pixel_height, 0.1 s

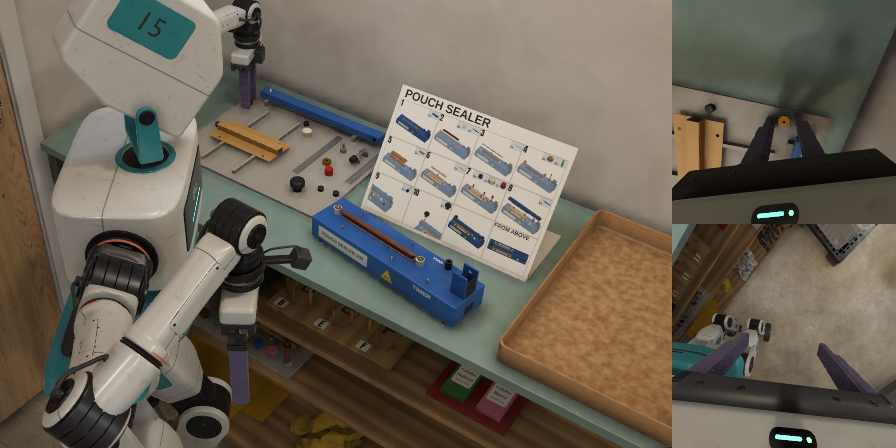R -105 985 881, 0 100 0, 0 0 -100, 128. L -196 1230 2032, 0 100 0, 24 0 97, 38. Base. Camera 1250, 2 63 77, 100 -3 0

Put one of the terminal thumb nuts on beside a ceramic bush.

L248099020500500500478 B500500500
